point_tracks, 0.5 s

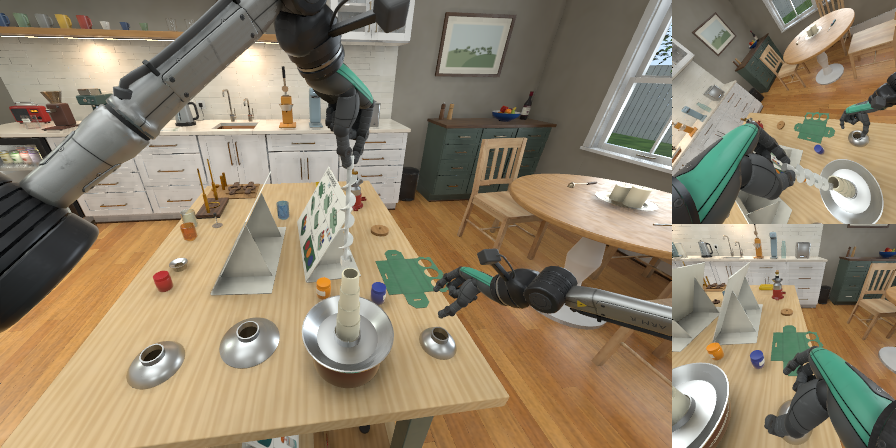R 241 173 613, -58 65 49, 19 -48 86, 43, tips 15 7 124, 15 86 126, 6 44 74, -10 40 66, -22 39 60. L 24 -106 423, -1 86 52, -56 42 -71, 2, tips 15 -35 124, 16 -58 126, 7 -45 66, -10 -42 59, -21 -40 53. Base. Camera 619, 1 -87 -49
0: (484.2, 268.7, 0.555)
1: (441.9, 308.8, 0.586)
2: (437.7, 289.0, 0.640)
3: (0.015, 0.007, 0.124)
4: (0.015, 0.086, 0.126)
5: (0.006, 0.044, 0.074)
6: (-0.010, 0.040, 0.066)
7: (-0.022, 0.039, 0.060)
10: (353.7, 68.6, 0.361)
11: (346.4, 157.7, 0.415)
12: (353.5, 154.4, 0.431)
13: (0.015, -0.035, 0.124)
14: (0.016, -0.058, 0.126)
15: (0.007, -0.045, 0.066)
16: (-0.010, -0.042, 0.059)
17: (-0.021, -0.040, 0.053)
base: (0.000, 0.000, 0.000)

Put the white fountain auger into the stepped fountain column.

0: (501.8, 309.4, 0.591)
1: (453.4, 336.6, 0.628)
2: (451.8, 316.5, 0.681)
7: (-0.021, 0.039, 0.060)
10: (363.2, 76.6, 0.365)
11: (355.1, 163.6, 0.420)
12: (361.2, 160.4, 0.434)
13: (0.016, -0.040, 0.122)
14: (0.016, -0.052, 0.124)
16: (-0.010, -0.042, 0.058)
17: (-0.021, -0.040, 0.054)
base: (0.000, 0.000, -0.001)
